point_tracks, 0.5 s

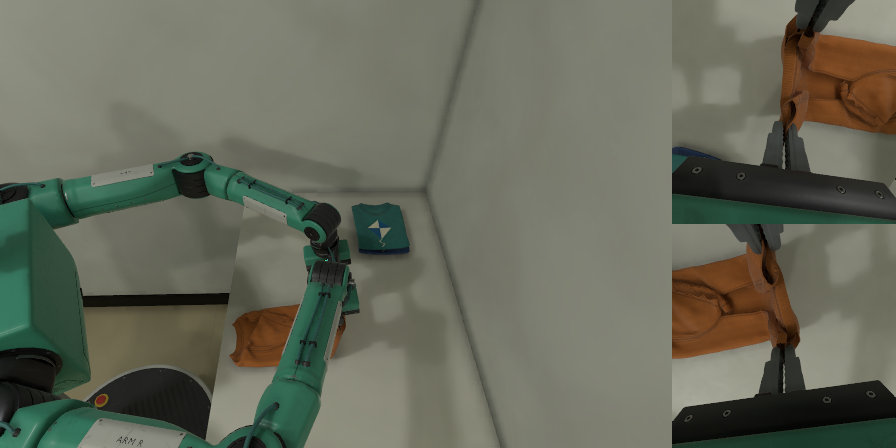R 0 235 942, 6 60 80, 99 -15 3, 4. L -12 147 1021, 10 72 69, -99 17 -3, 4. Base. Camera 1018, 4 -68 -73
0: (331.7, 297.6, 0.846)
1: (330.3, 320.0, 0.942)
2: (339.9, 318.5, 0.942)
10: (325.1, 247.7, 0.938)
11: (325.9, 279.1, 1.020)
12: (335.0, 277.5, 1.021)
base: (0.000, 0.000, 0.000)

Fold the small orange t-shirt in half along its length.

0: (337.1, 301.6, 0.840)
1: (335.9, 323.5, 0.936)
2: (344.1, 322.4, 0.936)
10: (330.8, 251.0, 0.932)
11: (332.2, 282.0, 1.015)
12: (339.8, 280.7, 1.015)
base: (-0.010, 0.000, 0.022)
